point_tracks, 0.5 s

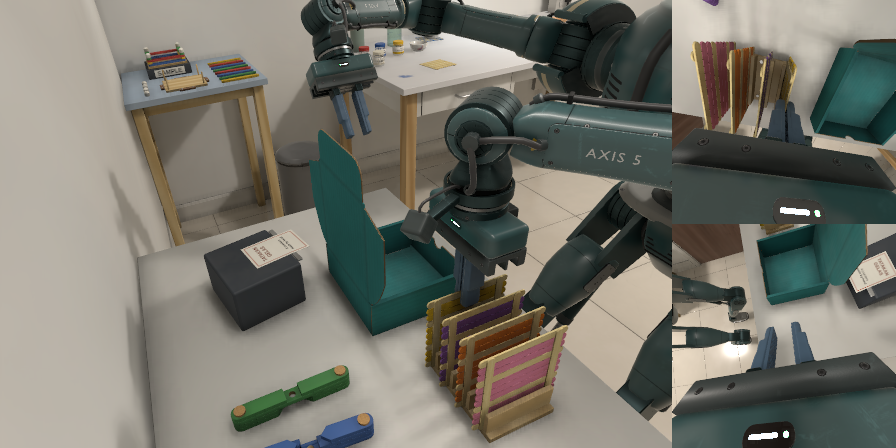R 37 -164 801, 28 96 -3, -92 26 -29, 22. L 156 82 551, 7 83 55, -38 -48 79, 1. Base. Camera 494, -7 -83 -55
0: (336.5, 62.1, 0.804)
1: (367.0, 125.5, 0.807)
2: (345.2, 130.5, 0.795)
10: (475.2, 205.3, 0.486)
11: (460.7, 286.3, 0.559)
12: (471.5, 296.9, 0.543)
base: (0.000, 0.000, 0.000)

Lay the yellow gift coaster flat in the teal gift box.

0: (336.4, 62.1, 0.804)
1: (367.0, 125.5, 0.807)
2: (345.2, 130.5, 0.795)
10: (475.2, 139.5, 0.460)
11: (455.3, 233.0, 0.535)
12: (468.1, 241.7, 0.520)
